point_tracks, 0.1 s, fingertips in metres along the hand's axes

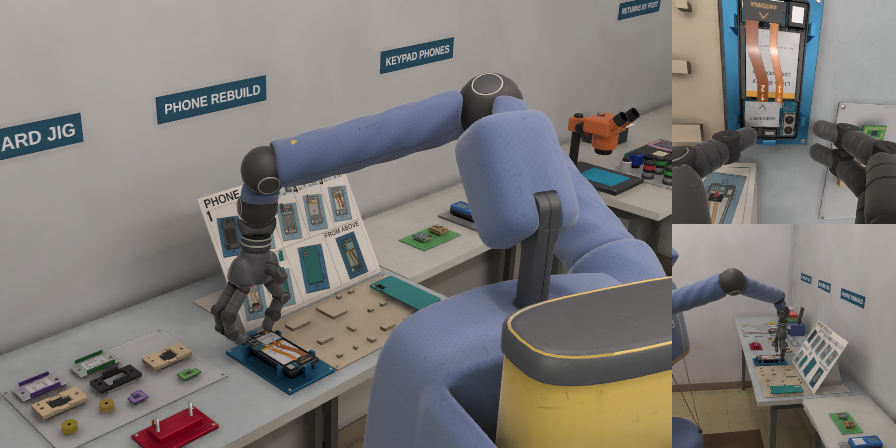R -171 214 1731, -8 94 33, -72 17 -67, 62, tips 0 -43 169, 15 42 171, -15 42 171. Base. Camera 935, 1 -92 -40
0: (253.0, 274.2, 1.691)
1: (265.9, 323.8, 1.758)
2: (233.9, 334.3, 1.703)
3 thumb: (0.000, -0.043, 0.169)
4 index: (0.015, 0.042, 0.171)
5 middle: (-0.015, 0.042, 0.171)
base: (0.000, 0.000, 0.000)

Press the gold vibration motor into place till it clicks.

0: (253.9, 273.9, 1.693)
1: (266.1, 323.7, 1.759)
2: (235.1, 333.7, 1.705)
3 thumb: (0.000, -0.040, 0.169)
5 middle: (-0.015, 0.041, 0.171)
